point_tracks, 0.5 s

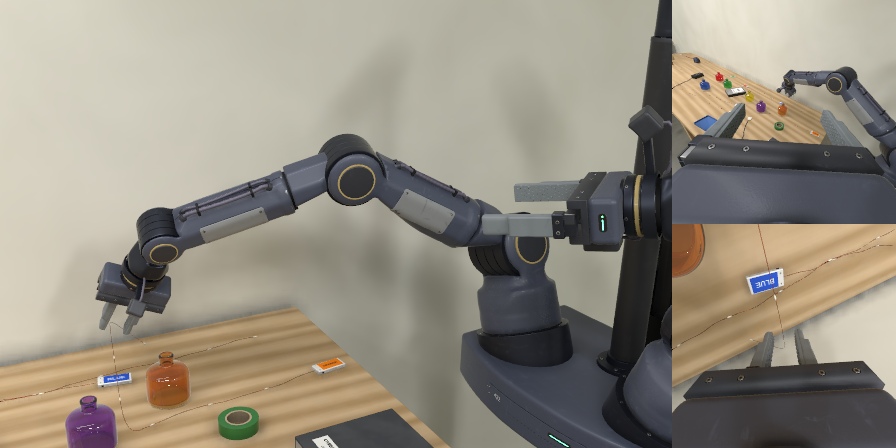R -377 171 1279, -47 68 56, -87 -26 -42, 30. L 193 -18 820, -87 0 50, 47 -31 82, 110. Base. Camera 654, 0 -95 -31
0: (138.0, 277.7, 1.212)
1: (129.6, 325.6, 1.289)
2: (100.7, 319.6, 1.268)
10: (625.5, 205.0, 0.760)
11: (525.5, 190.5, 0.873)
12: (492.1, 225.0, 0.766)
base: (0.000, 0.000, 0.000)

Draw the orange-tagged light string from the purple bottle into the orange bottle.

0: (135.9, 279.2, 1.211)
1: (127.8, 326.4, 1.289)
2: (98.8, 320.6, 1.268)
10: (625.7, 204.9, 0.760)
11: (525.6, 190.4, 0.873)
12: (492.2, 224.8, 0.766)
